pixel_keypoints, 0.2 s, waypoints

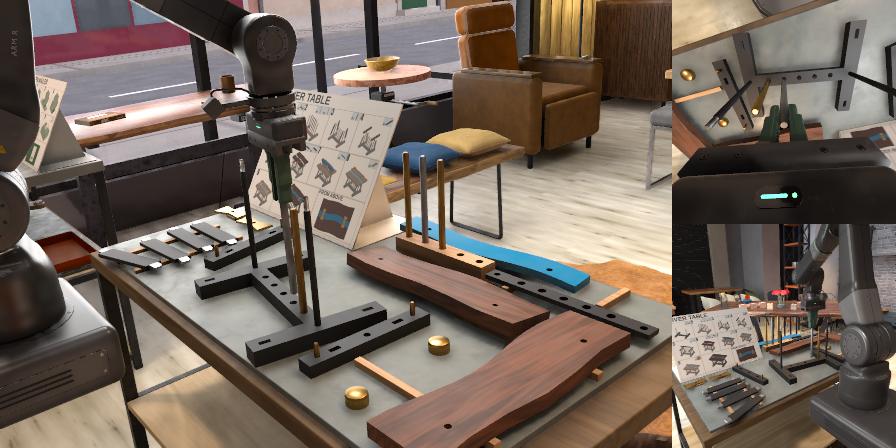R -82 -46 1032, 8 93 35, -46 -28 84, 11. Base. Camera 532, -8 -93 -35

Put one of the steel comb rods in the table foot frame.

R437343502448462507443457498
